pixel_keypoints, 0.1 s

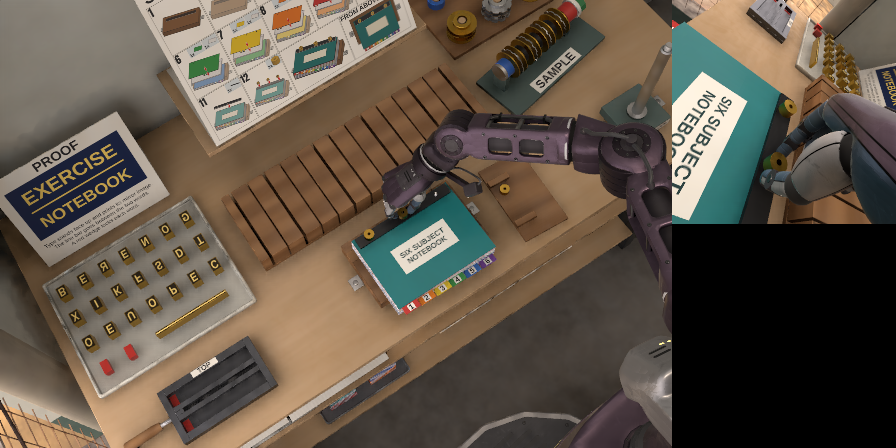R 119 -23 1436, 8 39 92, -92 38 -9, 6, tips 15 29 104, 12 57 105, 6 37 58, -8 34 53, -18 33 47. Base. Camera 1413, -9 -38 -92

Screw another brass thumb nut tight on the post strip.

R567434500575474500559484500t494498500i504502500m500500499r500500500l500500500 B500500500
